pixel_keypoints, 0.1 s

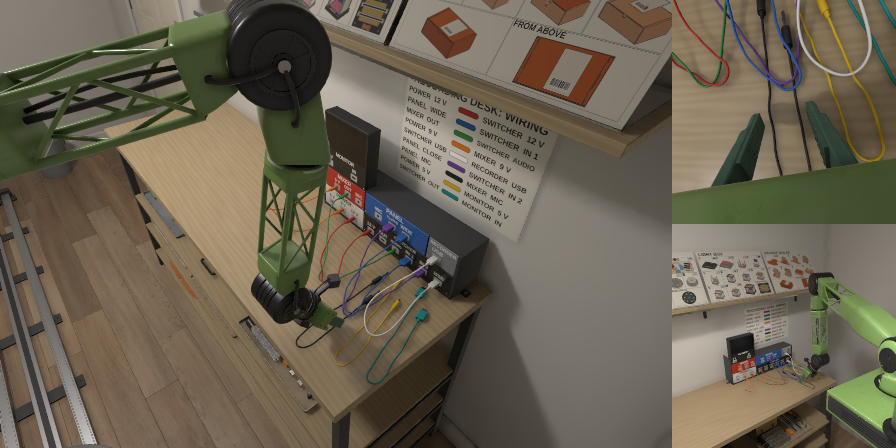R -13 223 1025, 39 36 84, 72 45 -53, 55. Base. Camera 1676, 1 -76 -65

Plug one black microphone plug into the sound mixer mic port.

R472627505482627505504653506 B500500500
